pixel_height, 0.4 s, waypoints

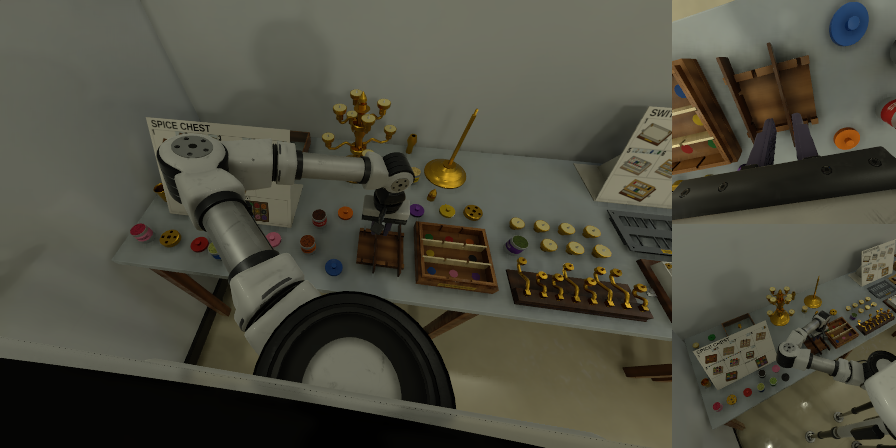R 124 594 373, 0 100 0, -99 0 16, 22. Base. Head 8 56. Camera 686, 0 83 55, 100 0 0

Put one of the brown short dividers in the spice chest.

R375240031500498500500 B500500500
